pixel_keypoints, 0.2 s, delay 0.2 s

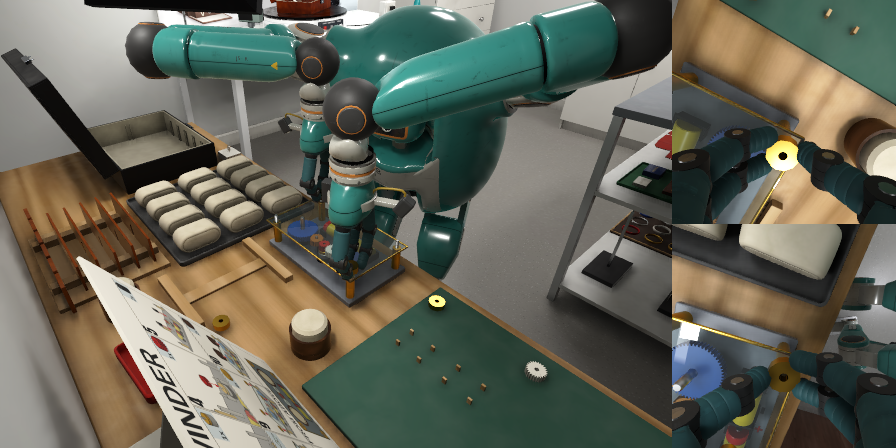R -28 -64 820, 1 82 57, 46 -51 73, 13, tips 0 -18 144, 12 12 146, -12 13 146. L 23 59 642, 1 82 57, -40 53 -75, 14, tips 0 17 145, 12 -13 146, -12 -15 147. Base. Camera 1291, -1 -82 -57

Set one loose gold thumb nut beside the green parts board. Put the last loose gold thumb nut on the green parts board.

R482359501487452506483445494t500517493i500486494m500486494 L515454497518563507510553489t500479490i500513494m500518492 B500500500
